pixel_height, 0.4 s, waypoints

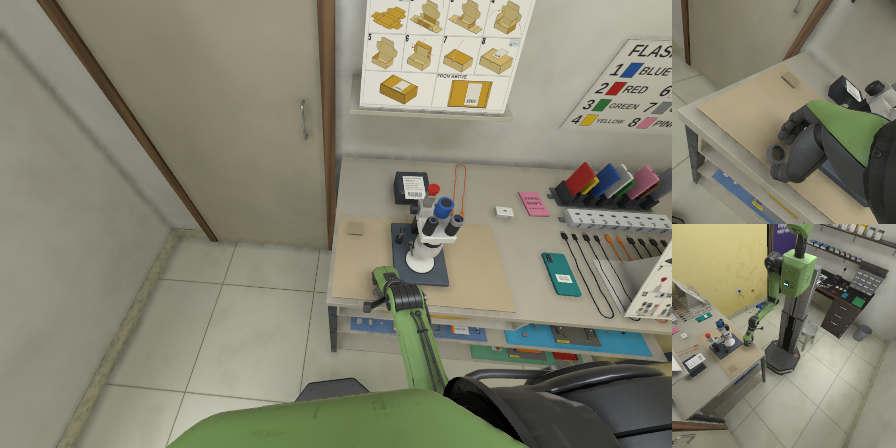R 131 783 305, 1 100 -2, -8 2 100, 41, tips 14 19 124, 24 75 125, 7 75 125, -10 40 66. Base. Camera 822, 0 82 58, 100 0 0

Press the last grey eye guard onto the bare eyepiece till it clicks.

R378291024503501501501t500501500i500501500m500500500r500500500 B500500500
